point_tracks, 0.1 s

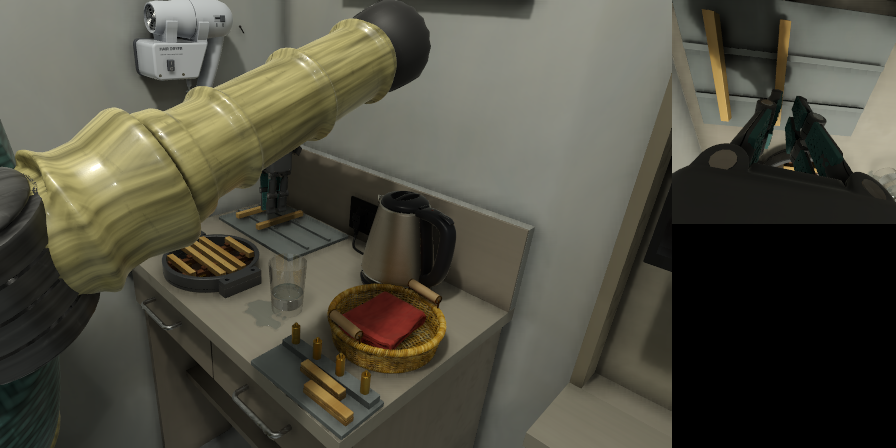R -152 -49 1175, -6 91 40, 55 37 -75, 16. Base. Camera 528, 5 -91 -42
0: (273.3, 155.2, 1.127)
1: (269.3, 200.3, 1.189)
2: (276.1, 205.3, 1.161)
base: (0.000, 0.000, 0.000)

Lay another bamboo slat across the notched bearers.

0: (278.7, 153.5, 1.145)
1: (274.2, 198.1, 1.207)
2: (282.9, 202.6, 1.183)
base: (0.000, 0.000, 0.001)
